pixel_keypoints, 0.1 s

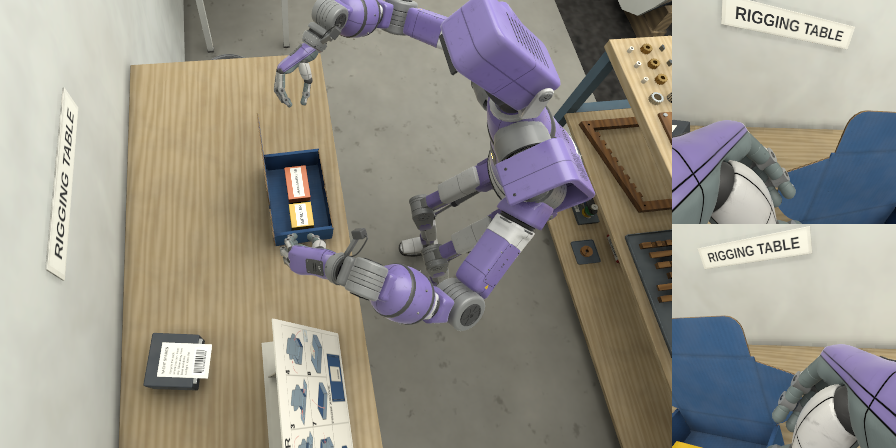R -102 -315 1250, 6 90 43, -98 13 -13, 21, tips 15 29 124, 21 65 125, 4 65 126, -13 65 121. L -75 33 1099, -15 -37 92, 99 -12 11, 21, tips 15 -29 124, 21 -65 126, 4 -65 125, -13 -65 121. Base. Camera 2108, 6 -39 -92

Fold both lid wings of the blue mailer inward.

R430239498446312494426314494t500500500i500500500m500500500 L453555498460519498439523497t500501500m500500500r500500500 B500500500
